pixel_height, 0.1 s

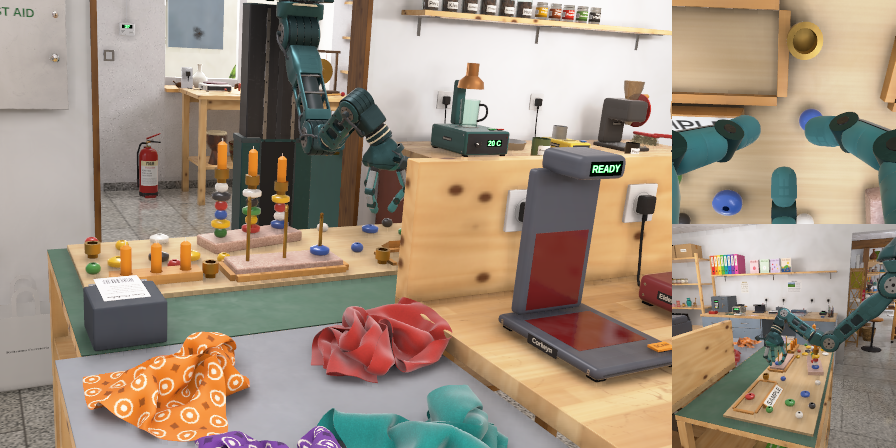R 129 391 1673, 0 100 -1, -100 0 3, 36, tips 0 -27 151, 22 13 151, -23 13 151. Base. Camera 525, 2 26 97, 100 -6 0

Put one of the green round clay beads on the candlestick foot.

R392207122501480500501t500498501i503502501m498501501 B500500500
